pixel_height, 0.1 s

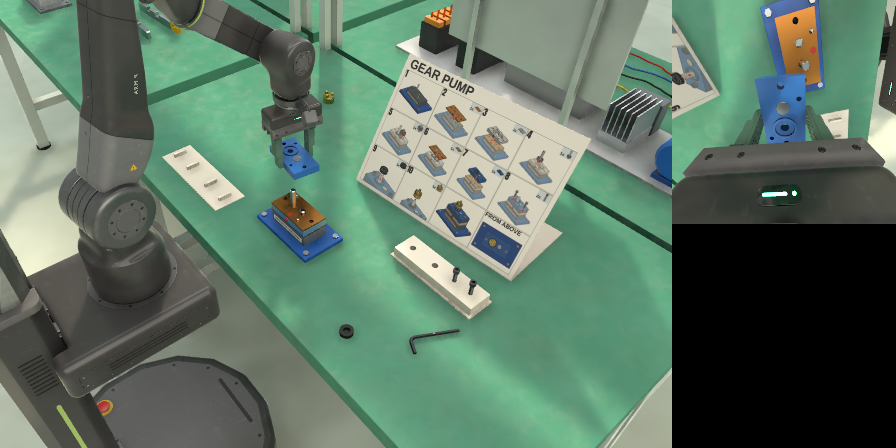R -79 747 968, 0 100 0, -86 0 -52, 58. Base. Camera 879, 1 70 72, 100 -1 0

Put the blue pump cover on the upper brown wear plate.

R295171136499488500488 B500500500
